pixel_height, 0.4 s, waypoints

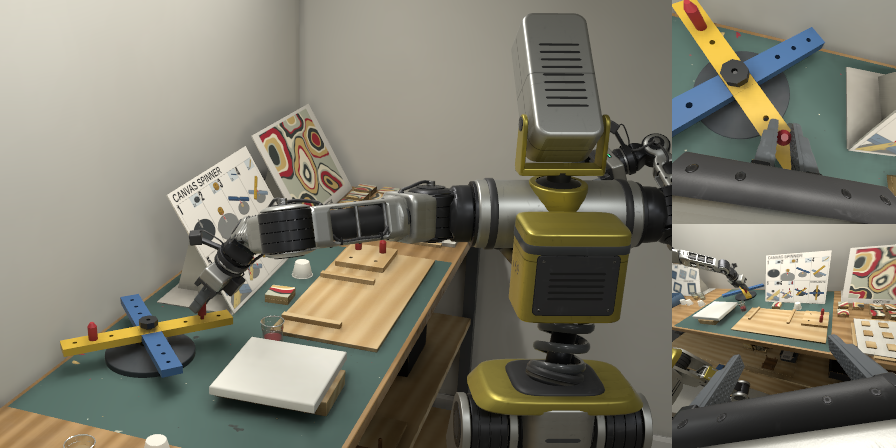R 530 602 1896, -94 34 -2, -6 -11 99, 110. L -270 785 1612, -54 81 22, 37 0 93, 16. Base. Camera 877, 0 35 94, 100 -1 0

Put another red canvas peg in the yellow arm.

L198306086500500500484 B500500500
